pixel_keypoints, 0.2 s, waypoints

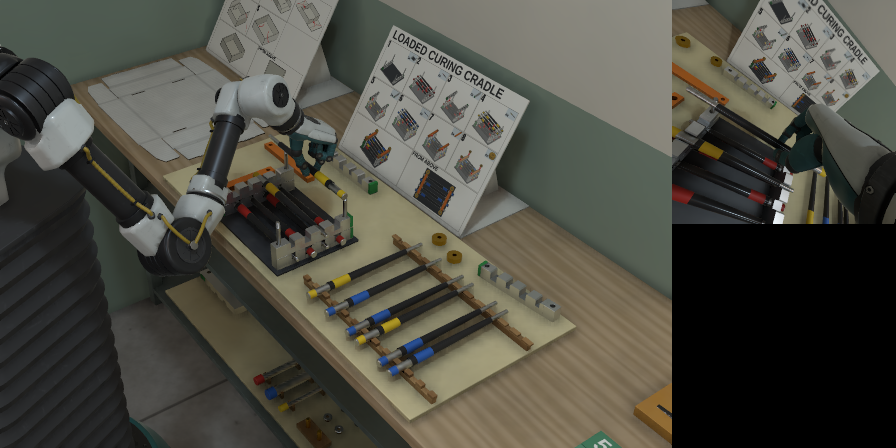R -47 -109 1827, 0 81 59, 82 -34 46, 3, tips 16 34 124, 16 59 125, 7 45 63, -10 43 56, -22 42 51. Base. Camera 1138, 0 -81 -59

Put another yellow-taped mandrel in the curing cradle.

R473341503470423503478419502t501511497i502490497m500499500r500500500l500500500 B500500500
